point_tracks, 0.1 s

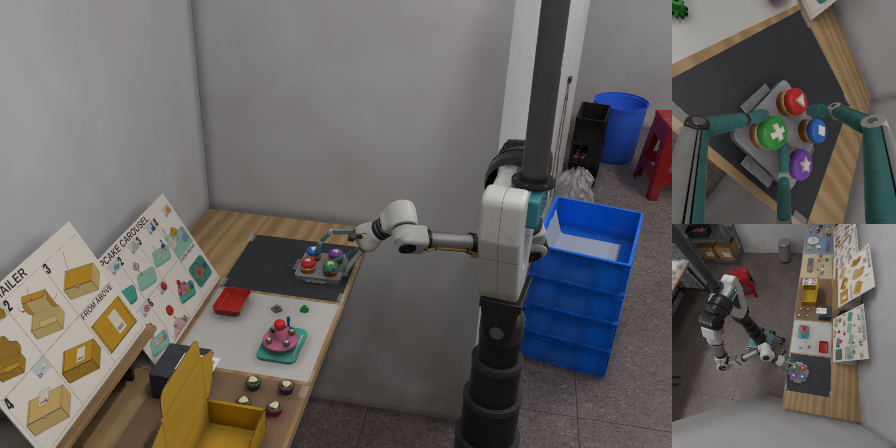R -25 109 2185, -70 44 56, 1 -79 62, 52, tips 0 -29 200, 34 19 200, -26 15 200. Base. Camera 2015, 0 -87 -49
0: (355.7, 242.8, 2.118)
1: (326.2, 270.6, 2.163)
2: (326.5, 250.3, 2.208)
3: (0.000, -0.029, 0.200)
4: (0.034, 0.019, 0.200)
5: (-0.026, 0.015, 0.200)
base: (0.000, 0.000, 0.000)

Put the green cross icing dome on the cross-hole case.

0: (355.7, 242.8, 2.118)
1: (326.2, 270.4, 2.163)
2: (326.5, 250.3, 2.207)
3: (0.000, -0.030, 0.200)
5: (-0.025, 0.015, 0.200)
